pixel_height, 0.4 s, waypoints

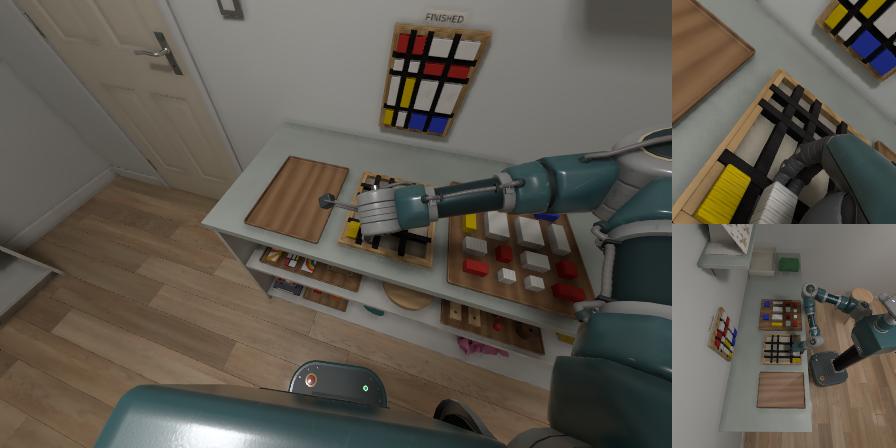R 91 490 337, 0 100 0, 31 0 95, 48, tips 16 15 124, 24 78 125, 6 77 125, -10 43 56, -22 42 51. Base. Camera 555, 0 81 58, 100 0 0

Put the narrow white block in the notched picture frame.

R369228060500498500485t501518497i499491499m500492498r500500500l501499501 B500501500
